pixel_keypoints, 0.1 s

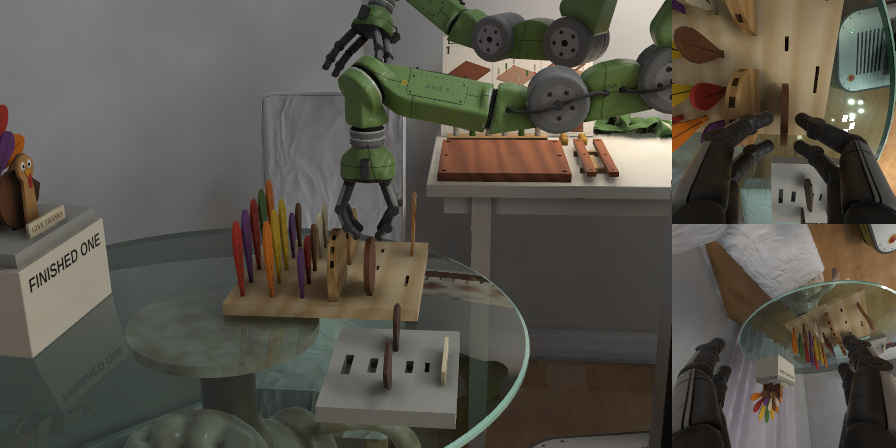R 44 -340 1987, -35 93 -12, 73 19 -65, 126, tips 18 -74 147, 18 74 147, -18 74 147, -18 -74 147. L 57 8 1555, 3 95 32, 99 2 -15, 23, tips 18 20 146, 18 -20 147, -18 -20 146, -18 20 147. Base. Camera 651, -3 -95 -32

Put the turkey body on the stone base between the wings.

R537198500i500500500m500500500r500500500 L531408500545508500517507500t500500500i500500500m500500500r500500500 B500500500
